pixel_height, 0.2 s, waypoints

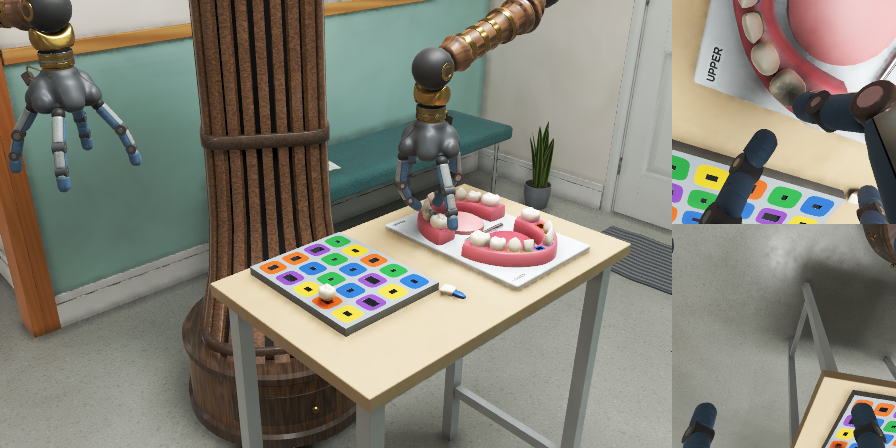R -503 457 1247, 0 100 0, 99 0 13, 195, tips 0 -110 179, 109 0 179, 0 109 179, -109 0 179. L 183 597 1351, 0 100 0, 95 0 32, 25, tips 0 23 178, 116 0 177, 0 -22 178, -119 0 176. Base. Camera 689, -1 43 90, 100 2 0

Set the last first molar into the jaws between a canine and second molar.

R075161231 L414204101500505500504t500500500i517500490m500498501r484500490 B500500500
